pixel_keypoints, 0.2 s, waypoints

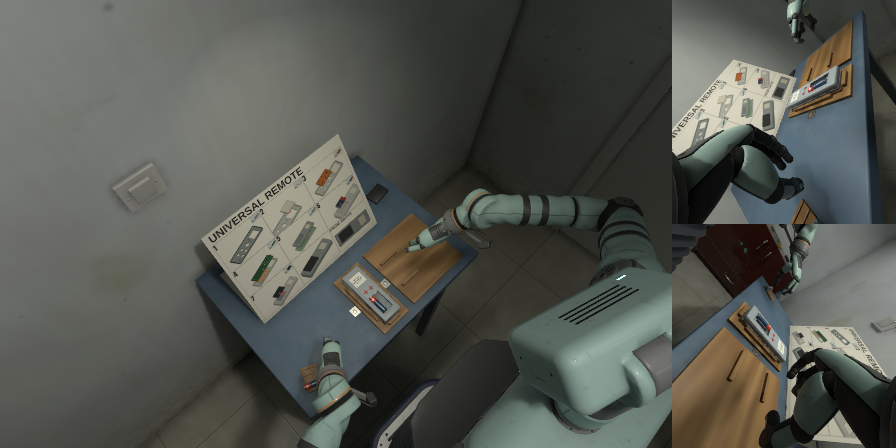R 215 58 1161, -20 30 94, -91 30 -29, 31, tips 13 10 91, 13 69 92, 5 37 62. L -12 312 1047, -10 37 92, 8 93 -36, 21, tips 13 -23 104, 18 -56 105, 4 -57 105. Base. Camera 1126, -3 -50 -86

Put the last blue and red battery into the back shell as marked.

R601513500591526501572538499t500500500i500500500m500500499 L487702499483732491480711491t500500500i500500500m500500500 B500500500
